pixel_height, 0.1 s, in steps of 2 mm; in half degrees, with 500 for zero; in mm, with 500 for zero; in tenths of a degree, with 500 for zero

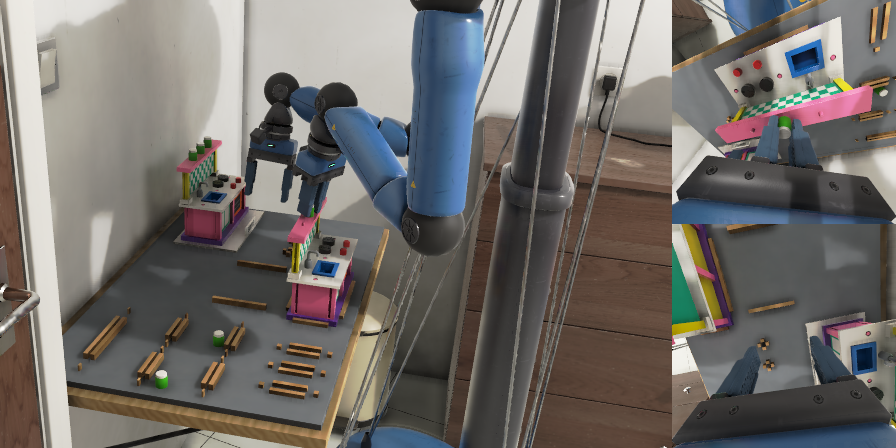R -109 613 1549, -10 98 -16, -98 -7 19, 70. L -12 568 1377, -17 98 15, -65 0 -76, 18. Base. Camera 1536, 3 40 92, 100 -7 0

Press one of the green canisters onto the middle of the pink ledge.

R265192461500500500500 L308213476498500498482 B500500500
